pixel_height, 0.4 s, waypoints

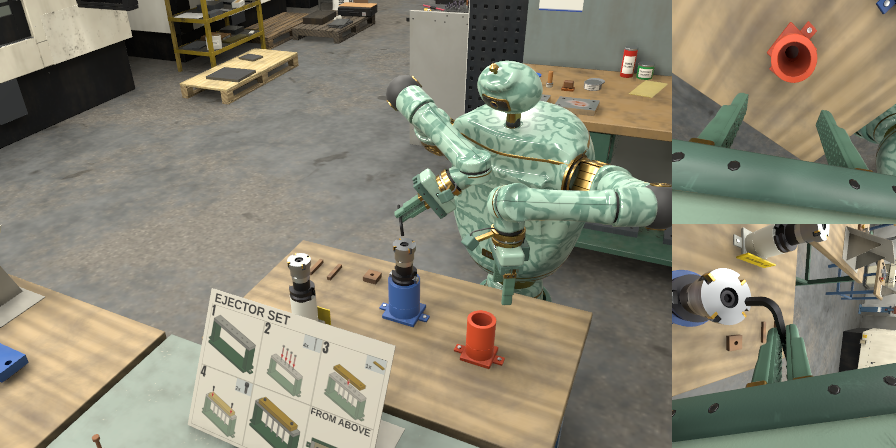R 113 767 1298, -80 59 4, -59 -81 3, 7. L 312 836 1083, -1 100 -2, 1 2 100, 74. Base. Camera 1035, -3 52 86, 100 6 0

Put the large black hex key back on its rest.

R382220227486558459493 L501287199500500500500 B500500500
